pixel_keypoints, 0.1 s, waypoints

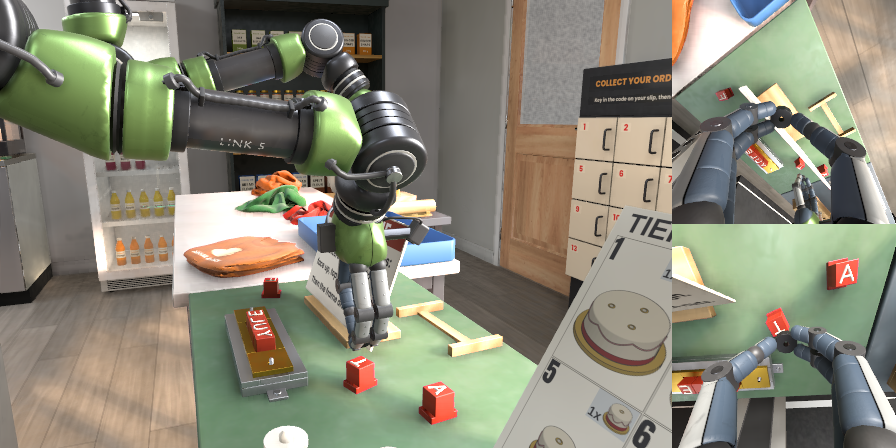R 28 126 592, 3 98 21, 32 19 -93, 16, tips 0 -17 145, 12 16 146, -12 18 146. L 44 -79 879, 2 97 22, 94 6 -34, 16, tips 0 16 145, 12 -17 146, -12 -17 146. Base. Camera 328, -2 -98 -21

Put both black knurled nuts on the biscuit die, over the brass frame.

R494498497492640484502649510t500507498i500495498m500495499 L494329456502438458489437452t500493498i500505498m500505498 B500500500
